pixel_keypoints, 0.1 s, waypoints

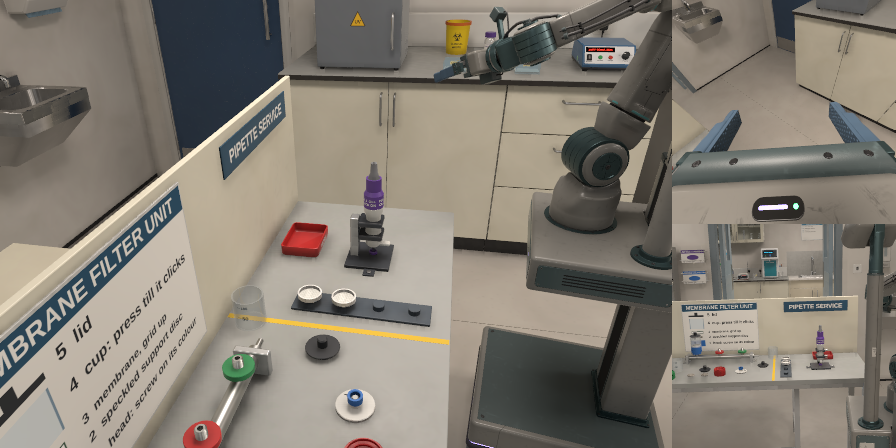R 290 -357 1209, -46 0 89, 86 -26 44, 110. Camera 612, -3 -87 -49

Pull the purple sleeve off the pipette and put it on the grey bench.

R656254501599281500640278501
